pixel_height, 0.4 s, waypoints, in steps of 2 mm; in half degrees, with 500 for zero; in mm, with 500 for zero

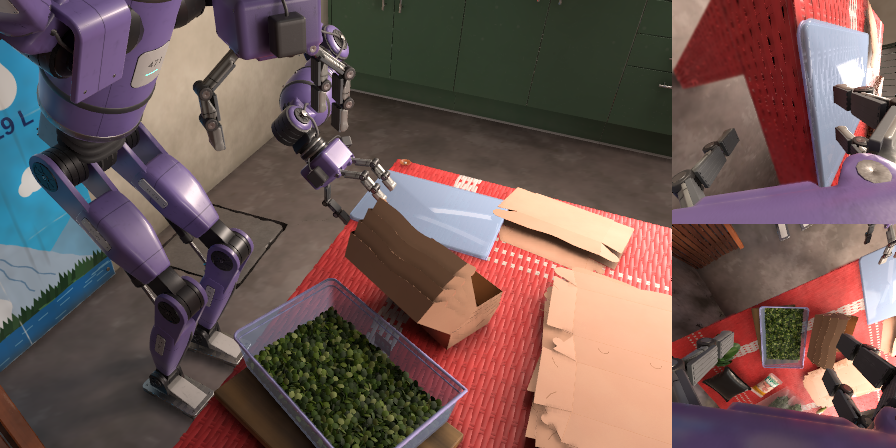R -71 326 582, 0 100 0, 88 0 48, 128. L 71 750 995, 68 66 -34, 59 -75 -29, 128. Camera 1459, 0 62 78, 100 0 0

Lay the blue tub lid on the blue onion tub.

R276131567500501499500 L354207351502500503500
